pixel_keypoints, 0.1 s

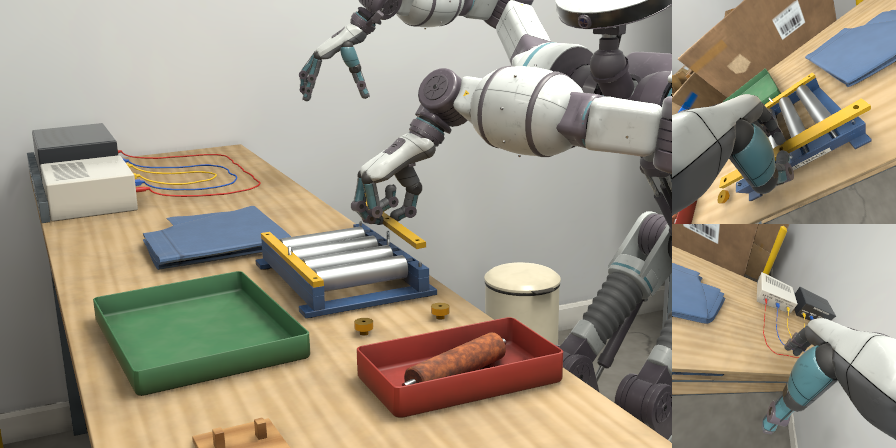R -1 -323 2270, 5 96 28, -99 2 11, 119, tips 21 -14 152, 30 130 154, 6 130 155. L 93 0 1674, 5 96 28, 93 -14 33, 4, tips 24 -40 133, 27 -73 136, 8 -56 79. Base. Camera 575, -4 -96 -29

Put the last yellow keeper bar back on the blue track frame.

R496230500t500500500 L548409501555503501545505502t501494498i501506497m500501501 B500500500
